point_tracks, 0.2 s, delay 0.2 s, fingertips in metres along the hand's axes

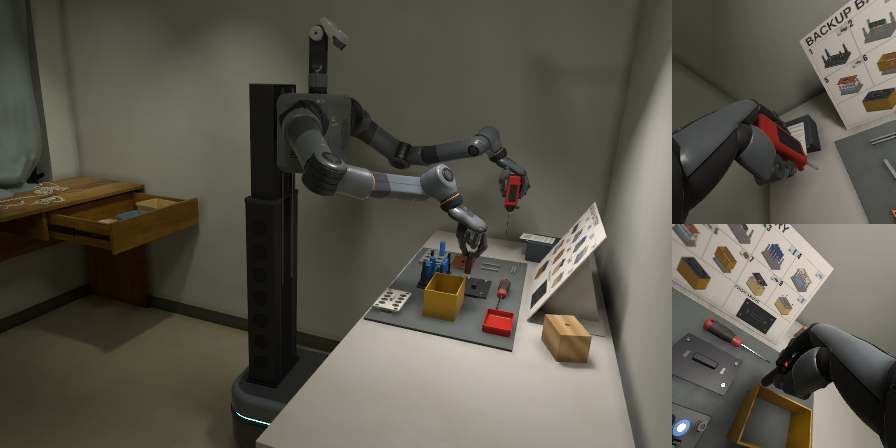R 374 79 1389, -4 96 29, 87 17 -46, 8, tips 17 36 123, 25 64 125, 6 57 123, -14 43 56. L 631 -107 1774, -1 96 29, -98 -6 16, 36, tips 13 -21 123, 26 -72 125, 6 -74 125, -14 -67 121. Base. Camera 613, 3 -96 -28
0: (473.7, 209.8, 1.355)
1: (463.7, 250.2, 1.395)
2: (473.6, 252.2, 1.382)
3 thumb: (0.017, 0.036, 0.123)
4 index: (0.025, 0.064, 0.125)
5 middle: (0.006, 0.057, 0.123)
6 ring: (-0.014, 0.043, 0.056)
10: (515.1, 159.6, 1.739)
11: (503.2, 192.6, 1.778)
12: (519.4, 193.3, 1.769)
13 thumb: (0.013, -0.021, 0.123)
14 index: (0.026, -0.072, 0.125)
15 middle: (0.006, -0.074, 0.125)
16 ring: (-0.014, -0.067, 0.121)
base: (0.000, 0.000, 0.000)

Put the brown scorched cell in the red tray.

0: (497.7, 219.6, 1.267)
1: (488.0, 262.6, 1.306)
2: (495.6, 264.4, 1.296)
3 thumb: (0.019, 0.049, 0.119)
4 index: (0.024, 0.053, 0.122)
5 middle: (0.006, 0.054, 0.123)
6 ring: (-0.013, 0.043, 0.057)
10: (515.0, 159.2, 1.739)
11: (505.3, 192.3, 1.776)
12: (517.2, 192.9, 1.770)
13 thumb: (0.019, -0.053, 0.113)
14 index: (0.024, -0.052, 0.120)
15 middle: (0.006, -0.060, 0.120)
16 ring: (-0.015, -0.067, 0.121)
